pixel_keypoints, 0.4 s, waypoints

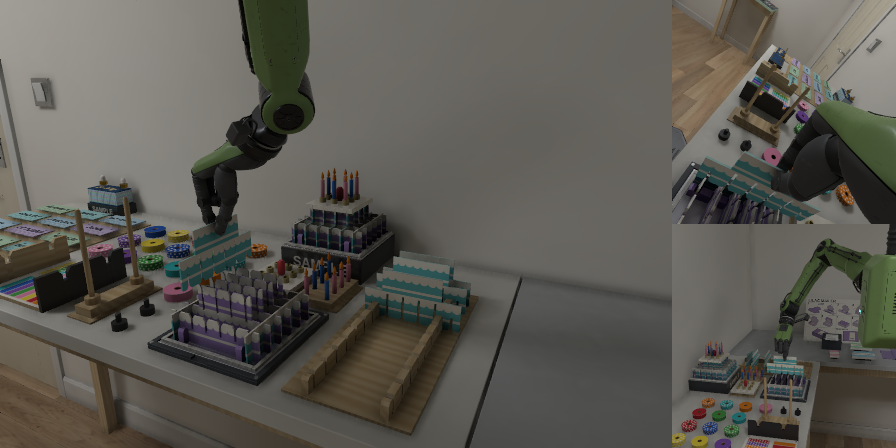R -177 1 688, -10 93 34, -83 -27 49, 0, tips 15 40 124, 17 53 126, 7 43 67, -10 41 59. Base. Camera 367, 0 -96 -29

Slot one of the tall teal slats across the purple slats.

R383423518t501507498i501494498m500500500r500500500 B500500500
